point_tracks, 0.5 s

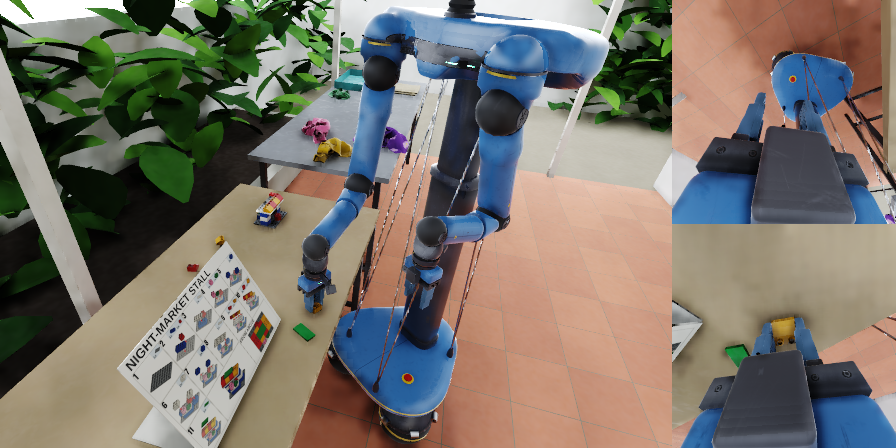R -69 251 1209, -5 83 55, 71 -35 60, 30. L 225 204 1078, -5 83 55, -57 -47 67, 50. Base. Camera 898, 5 -83 -55
0: (313.9, 274.0, 1.143)
1: (307.0, 307.1, 1.194)
2: (319.0, 299.3, 1.224)
10: (423.1, 262.6, 1.013)
11: (406.9, 288.7, 1.102)
12: (424.8, 303.7, 1.055)
base: (0.000, 0.000, 0.000)

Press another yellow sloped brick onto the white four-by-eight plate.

0: (309.4, 260.8, 1.154)
1: (306.5, 291.9, 1.213)
2: (311.2, 288.9, 1.226)
10: (423.1, 262.6, 1.013)
11: (406.9, 288.7, 1.102)
12: (424.8, 303.6, 1.055)
base: (0.000, 0.000, 0.001)
